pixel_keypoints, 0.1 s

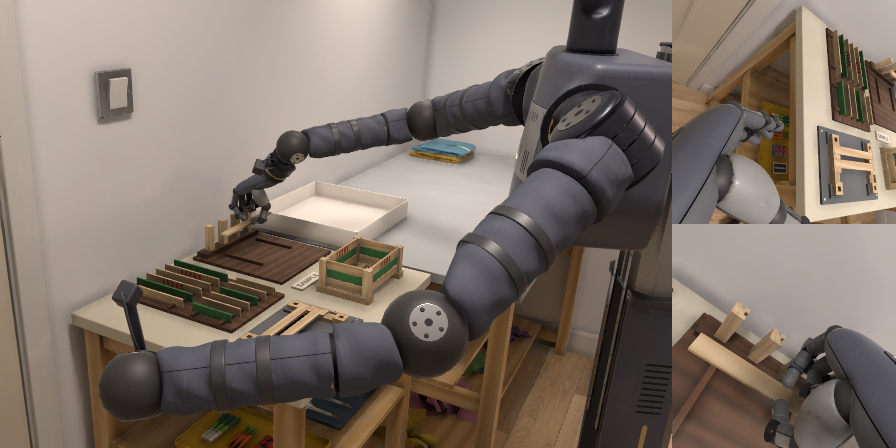R -201 -1 1571, -5 94 34, -87 -20 44, 5, tips 18 31 107, 18 60 109, 7 43 68, -10 40 60, -21 40 55. L -184 186 930, 57 1 82, 79 -29 -55, 96, tips 15 12 123, 21 -106 124, 4 -106 125, -13 -107 122, -28 -104 102. Camera 609, 4 -94 -34

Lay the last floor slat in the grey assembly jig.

R420429467422506470416503468t501505497i501494497m500500498r500500498l500500498 L294724500
